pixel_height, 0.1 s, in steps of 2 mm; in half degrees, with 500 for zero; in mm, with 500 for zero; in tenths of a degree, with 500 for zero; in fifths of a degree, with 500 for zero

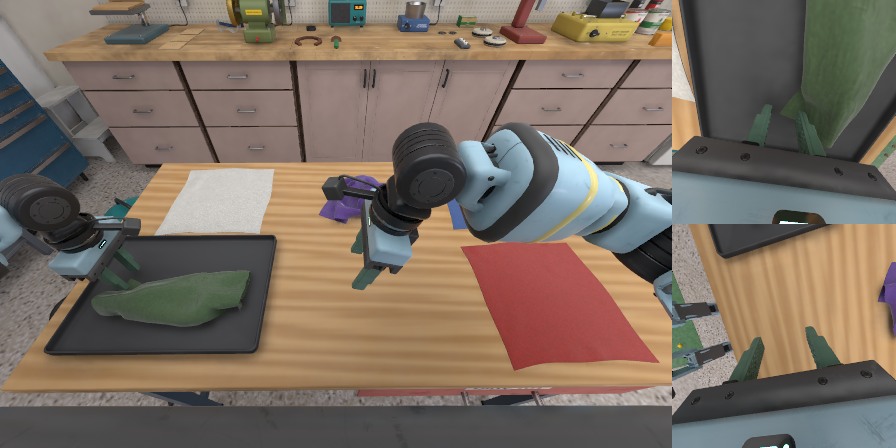R 39 369 234, -28 96 1, 2 0 100, 59. L -435 473 275, 1 100 0, -1 0 -100, 34. Base. Head 0 49. Camera 1361, 0 75 66, 100 0 0

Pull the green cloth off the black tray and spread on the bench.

R358264496 L126278441 B500500500
